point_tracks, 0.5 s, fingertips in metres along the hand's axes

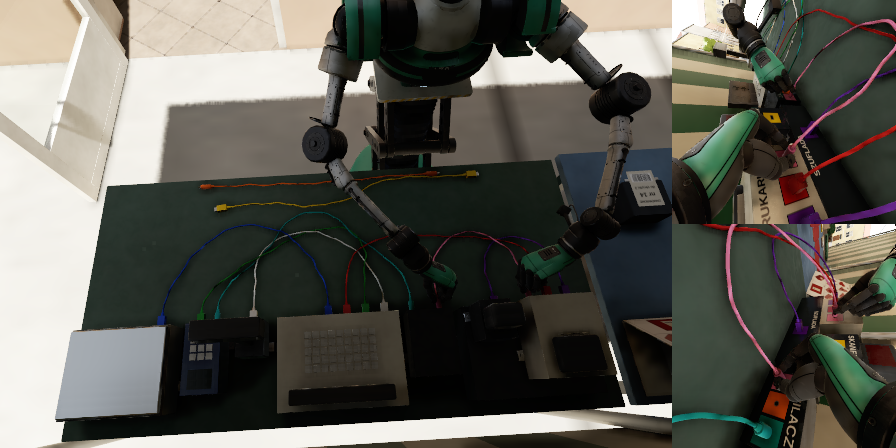R 273 201 1050, 5 87 49, 100 -6 2, 0, tips 16 37 124, 17 60 126, 7 45 63, -10 43 56, -22 42 51. L 476 160 971, 3 84 54, 100 -5 1, 1, tips 16 -35 124, 16 -57 125, 6 -45 63, -10 -43 56, -22 -41 51. Base. Camera 1099, -2 -37 -93
0: (440.7, 260.9, 0.992)
1: (433.2, 298.2, 1.050)
2: (440.6, 297.7, 1.050)
3 thumb: (0.016, 0.037, 0.124)
4 index: (0.017, 0.060, 0.126)
5 middle: (0.007, 0.045, 0.063)
6 ring: (-0.010, 0.043, 0.056)
7 little: (-0.022, 0.042, 0.051)
10: (539.4, 248.4, 0.906)
11: (531.7, 287.3, 0.971)
12: (523.2, 287.7, 0.971)
13 thumb: (0.016, -0.035, 0.124)
14 index: (0.016, -0.057, 0.125)
15 middle: (0.006, -0.045, 0.063)
16 ring: (-0.010, -0.043, 0.056)
17 little: (-0.022, -0.041, 0.051)
base: (0.000, 0.000, 0.000)

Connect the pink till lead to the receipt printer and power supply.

0: (440.7, 263.0, 0.990)
1: (433.0, 300.2, 1.048)
2: (440.4, 299.8, 1.048)
3 thumb: (0.016, 0.056, 0.117)
4 index: (0.020, 0.040, 0.118)
10: (540.2, 250.4, 0.905)
11: (532.4, 289.3, 0.969)
12: (524.3, 289.7, 0.969)
13 thumb: (0.017, -0.054, 0.117)
14 index: (0.019, -0.039, 0.118)
17 little: (-0.022, -0.042, 0.052)
